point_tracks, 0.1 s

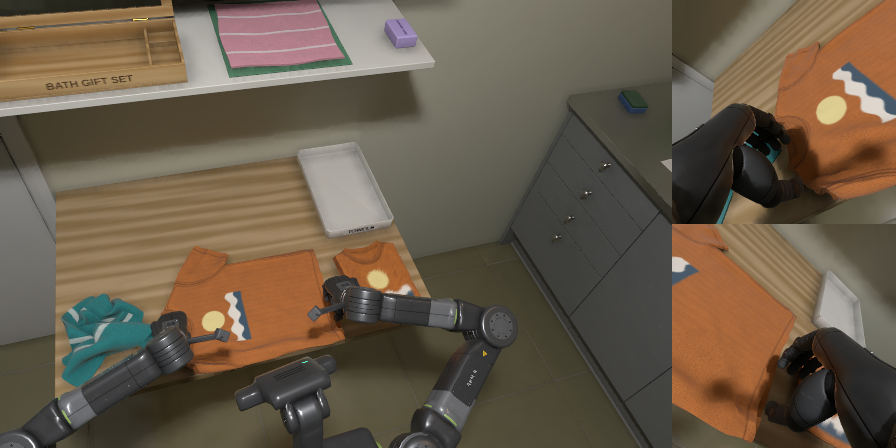R -7 207 1333, -10 60 80, -30 -78 55, 42, tips 14 18 124, 21 76 125, 4 76 125, -13 76 122, -28 78 109. L -354 274 1237, -10 60 79, 30 78 -55, 43, tips 15 -18 124, 21 -76 126, 4 -76 126, -13 -76 122, -28 -79 109. Base. Camera 1244, 9 -63 -77
0: (337.2, 281.6, 1.237)
1: (335.8, 317.0, 1.316)
2: (328.3, 295.3, 1.350)
3: (0.014, 0.018, 0.124)
4: (0.021, 0.076, 0.125)
5: (0.004, 0.076, 0.125)
6: (-0.013, 0.076, 0.122)
7: (-0.028, 0.078, 0.109)
10: (175.0, 317.6, 1.142)
11: (183.9, 353.7, 1.220)
12: (180.0, 329.2, 1.254)
13: (0.015, -0.018, 0.124)
14: (0.021, -0.076, 0.126)
15: (0.004, -0.076, 0.126)
16: (-0.013, -0.076, 0.122)
17: (-0.028, -0.079, 0.109)
base: (0.000, 0.000, 0.000)

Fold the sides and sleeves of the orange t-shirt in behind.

0: (336.9, 279.9, 1.236)
1: (335.5, 315.7, 1.314)
2: (328.0, 293.9, 1.349)
3: (0.015, 0.018, 0.124)
10: (174.2, 315.8, 1.141)
11: (183.5, 352.4, 1.219)
12: (179.6, 327.7, 1.254)
14: (0.021, -0.076, 0.125)
